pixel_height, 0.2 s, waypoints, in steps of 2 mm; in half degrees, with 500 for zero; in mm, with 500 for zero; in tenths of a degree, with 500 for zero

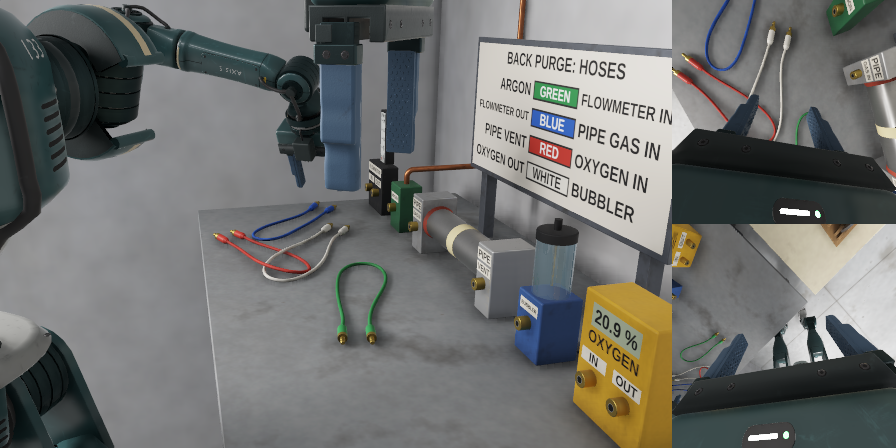R 26 87 429, 0 100 0, -37 0 -93, 110. L -30 287 1142, 15 91 39, 94 0 -35, 68. Base. Camera 1288, 0 31 95, 100 0 0

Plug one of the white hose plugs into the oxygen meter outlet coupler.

L326188487501500499460
